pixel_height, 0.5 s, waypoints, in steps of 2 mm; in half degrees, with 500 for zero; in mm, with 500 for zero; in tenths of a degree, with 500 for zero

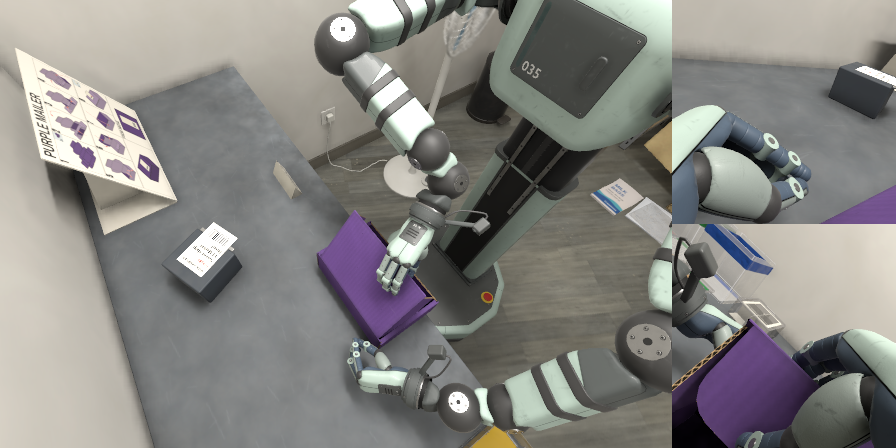R 125 574 212, -9 92 -39, -68 -34 -65, 44, tips 13 10 105, 18 67 106, 4 66 105, -11 65 102. L 45 666 116, -37 45 82, 91 0 41, 0, tips 11 -36 103, 18 -42 105, 3 -41 105, -11 -42 102. Base. Camera 1510, 0 86 50, 100 0 0

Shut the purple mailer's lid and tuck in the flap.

R404278465495501507498t499500500i500498500m500499500r500500500 L359340422500501500500t500499499i500502500m500500500 B500500500
